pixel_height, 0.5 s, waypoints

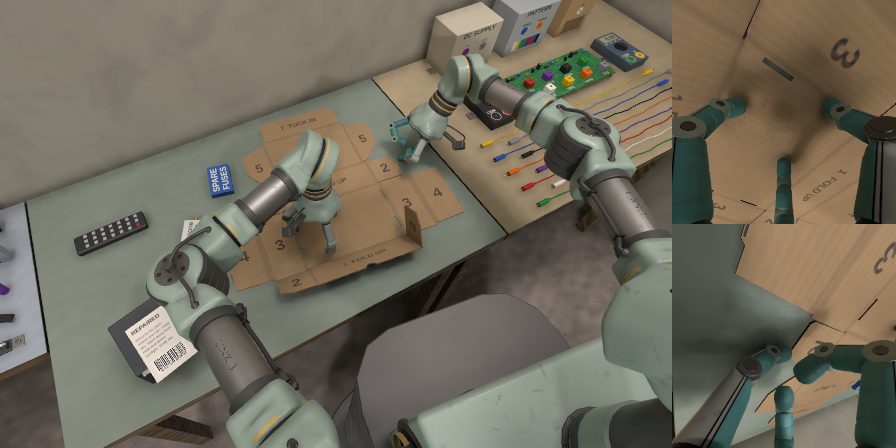R 170 751 658, -44 88 -17, -82 -47 -32, 10, tips 0 1 146, 17 9 108, -16 10 108. L -32 746 443, 1 100 0, -100 1 7, 90, tips 0 53 147, 46 -26 147, -46 -27 147. Base. Camera 763, 1 85 52, 100 -1 0

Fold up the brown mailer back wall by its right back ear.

R396156013500500500499t500498501i500500500m500500500 L317232007500501501501t500502501i504504501m503500500 B500500500
